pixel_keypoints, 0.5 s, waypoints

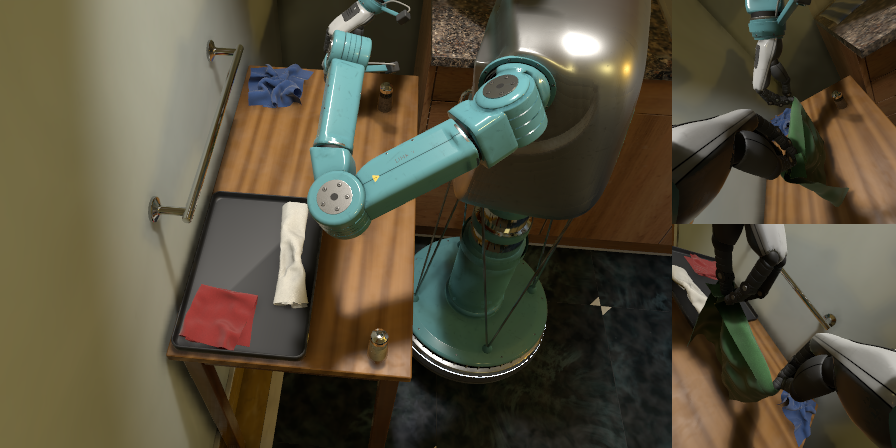R 21 -373 1358, 0 59 81, -98 18 -12, 0, tips 9 53 119, 19 43 121, 2 58 126. L 7 -264 1249, 0 60 80, 29 77 -57, 0, tips 18 -45 123, 25 -56 126, 4 -51 123. Base. Camera 1107, 0 -59 -81

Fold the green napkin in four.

Rt509511495i501494497m502488495 L502241500504318498501306501t501480491i496517493m501504498 B500500500
